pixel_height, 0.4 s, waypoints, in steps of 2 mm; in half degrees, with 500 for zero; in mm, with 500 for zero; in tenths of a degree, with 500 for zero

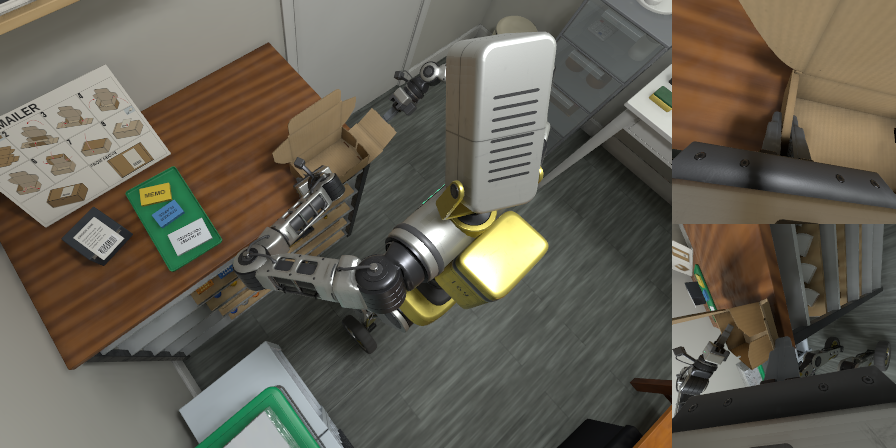R 202 1003 735, -64 67 -39, 52 74 42, 0. L -58 1020 526, -41 76 50, 77 -1 64, 9. Base. Camera 1921, 4 94 35, 100 -5 0

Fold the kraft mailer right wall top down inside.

R370117480515516507555 L302179448500501500491 B500500500
